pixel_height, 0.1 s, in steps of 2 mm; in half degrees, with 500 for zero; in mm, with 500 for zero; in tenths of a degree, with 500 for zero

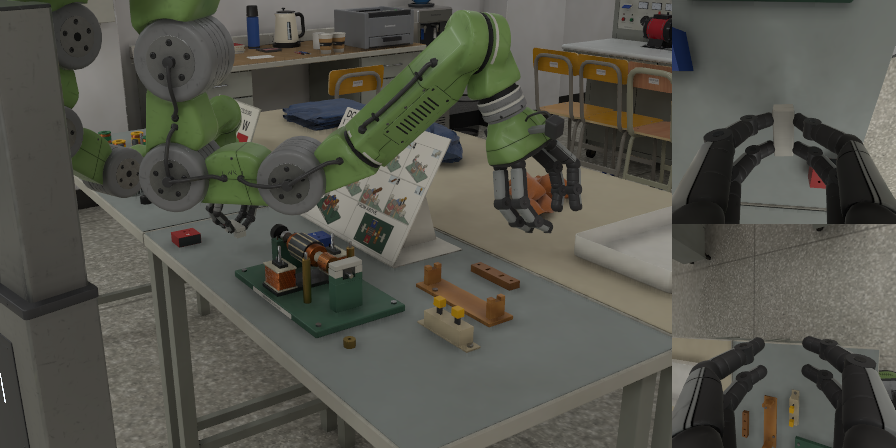R 284 366 1043, 43 90 -8, -78 32 -54, 41, tips 19 -29 147, 18 29 147, -18 29 147, -18 -29 147. L -246 625 1748, 3 100 4, -84 4 -54, 18, tips 18 16 146, 18 -18 146, -18 -17 146, -18 17 146. Base. Camera 1488, -1 34 94, 100 2 0

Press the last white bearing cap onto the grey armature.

R549212561500500500501t500501500i500500500m500500500r500500500 L240216443506533496485t500479490i500530485m500529485r500472486 B500500500
